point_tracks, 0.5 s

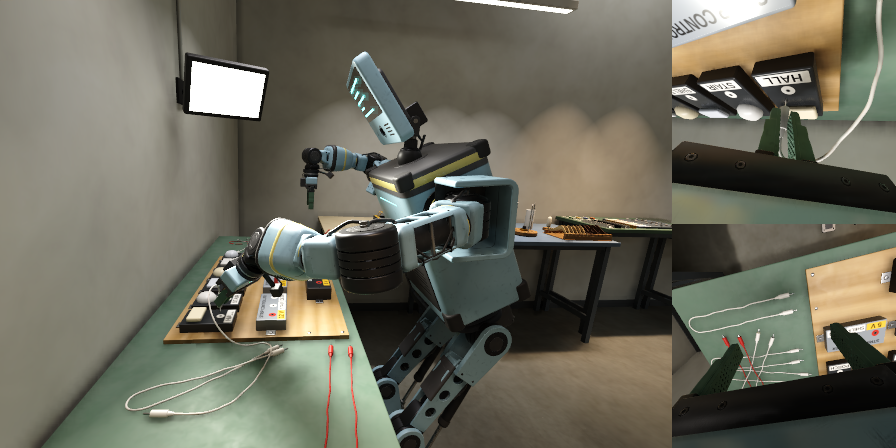R -114 -87 1444, -5 98 21, 14 21 -97, 110. L -284 189 823, -63 66 40, -39 18 -90, 11. Base. Camera 443, 5 -98 -21
0: (310.0, 175.8, 1.419)
1: (308.1, 201.1, 1.507)
2: (310.1, 205.7, 1.381)
10: (246.6, 269.3, 0.774)
11: (217.3, 300.9, 0.809)
12: (225.8, 296.1, 0.837)
base: (0.000, 0.000, 0.000)

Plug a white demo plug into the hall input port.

0: (310.1, 175.8, 1.419)
1: (308.2, 201.1, 1.507)
2: (310.1, 205.7, 1.381)
10: (246.5, 275.7, 0.777)
11: (218.8, 306.0, 0.817)
12: (224.5, 302.7, 0.835)
